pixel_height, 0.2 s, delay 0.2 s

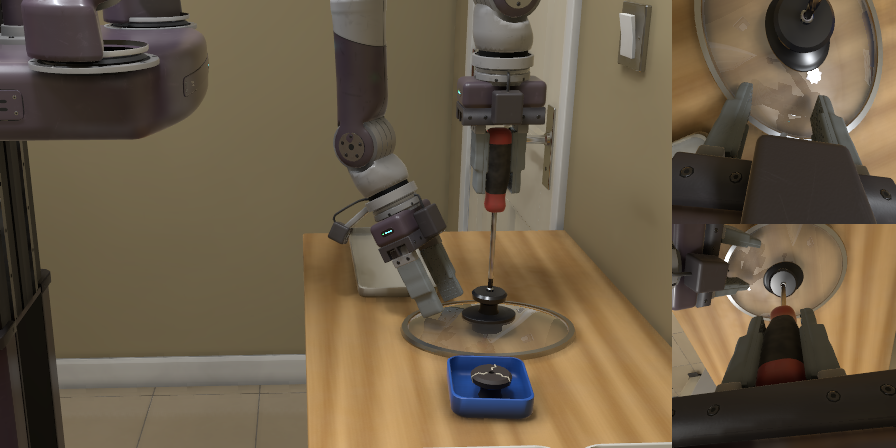R 192 280 1040, 1 100 1, 100 -1 4, 30. L 135 445 1073, 44 86 -26, -49 -1 -87, 56. Base. Camera 476, 0 31 95, 100 0 0

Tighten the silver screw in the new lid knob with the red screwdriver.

R497176200500537500470 L438303021503500500501 B500500500
